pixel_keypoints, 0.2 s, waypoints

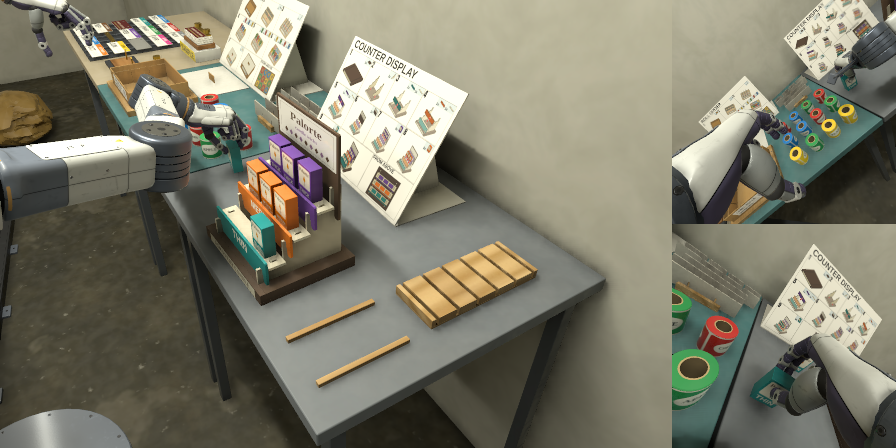R -247 -188 1257, 29 70 66, 88 -46 10, 20, tips 15 28 124, 24 63 125, 6 63 125, -10 40 60, -21 39 55. L -621 -415 1225, 17 76 63, -92 35 -18, 76, tips 15 -1 125, 24 -92 125, 6 -92 125, -10 -40 66, -21 -39 59. Base. Camera 664, 0 -81 -59

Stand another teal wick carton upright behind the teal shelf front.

R373307492391376493400369492t501513497i499493498m500494498r500501497l500501498 L207154500214240500253224499t500500499i500500500m500500500r500500500l500500500 B500500500
